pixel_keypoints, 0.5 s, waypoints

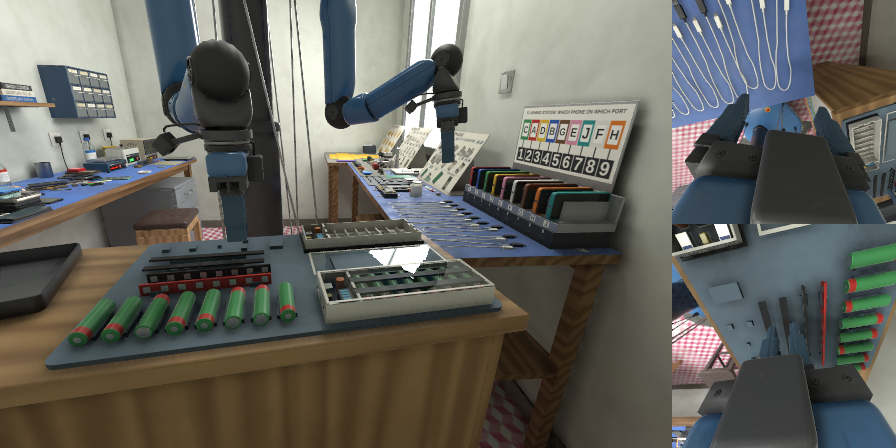R -154 10 480, 0 94 33, 21 33 -92, 18. L 289 -174 791, 11 96 25, -33 27 -91, 94. Base. Camera 1102, 1 -94 -33

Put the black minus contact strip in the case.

R350410406364528417359544410 L609325499610400500610396500 B500500500
